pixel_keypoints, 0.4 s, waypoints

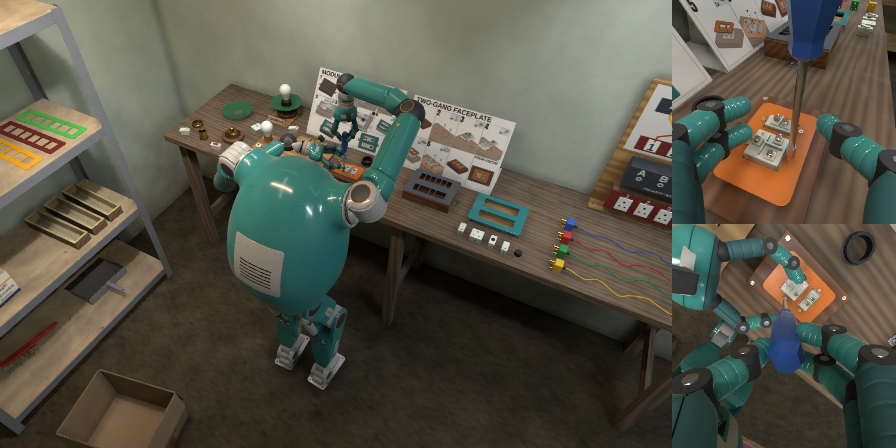R 34 -337 1851, -1 66 75, 96 -21 20, 12, tips 0 -15 145, 12 17 146, -12 12 146. L 27 -259 1956, 94 30 16, -12 74 -67, 50, tips 0 34 145, 12 -33 147, -12 -33 147. Base. Camera 2171, 0 -68 -73

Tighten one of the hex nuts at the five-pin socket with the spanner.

R509330500508371498510367501t500517492i500483493m500489495 L478391500505414498507396502t500501500i500500500m500500500 B500500500
